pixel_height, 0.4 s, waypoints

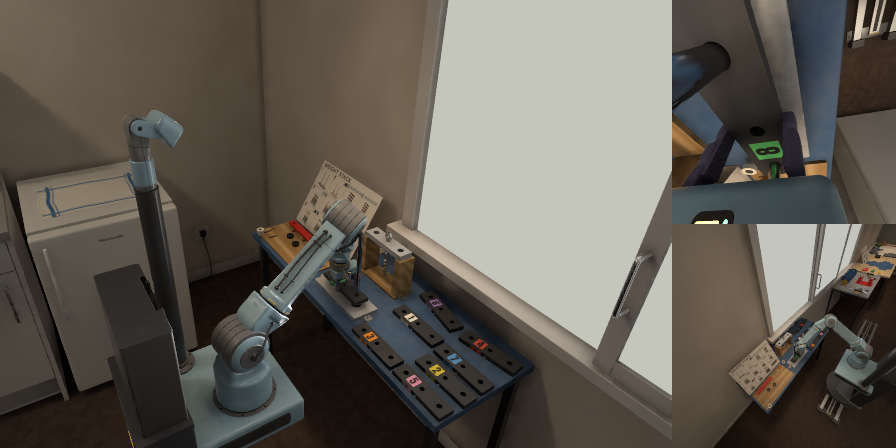R 45 1056 1364, 0 100 0, -84 0 -55, 55. Base. Camera 1108, 2 50 86, 100 -3 0

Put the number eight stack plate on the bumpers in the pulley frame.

R337288050500500500515 B500500500
